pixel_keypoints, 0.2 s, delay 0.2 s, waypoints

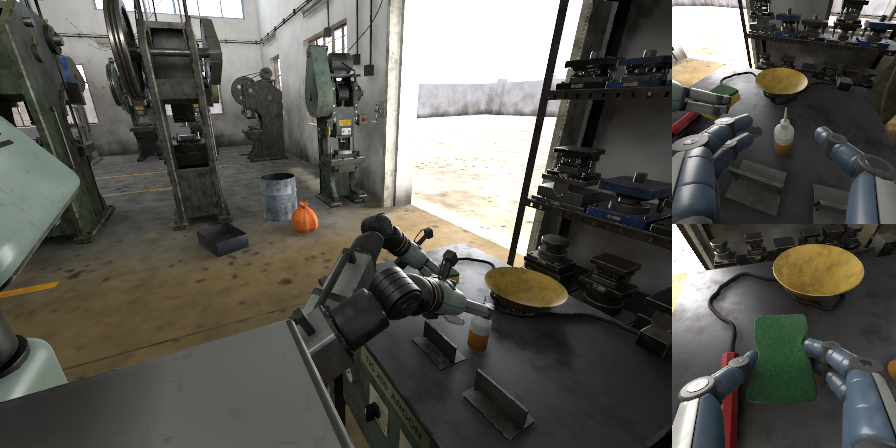R 278 137 867, 73 53 43, 27 36 -89, 47, tips 0 -34 145, 12 29 146, -12 31 147. L 263 148 628, 72 18 67, 61 28 -74, 68, tips 0 43 146, 12 -42 147, -12 -42 147. Camera 540, -3 -93 -37

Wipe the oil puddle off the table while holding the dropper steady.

R571541501593566494603580508t500505499i500498500m500496499 L599607501651627498609595505t500500500i500501500m500501500
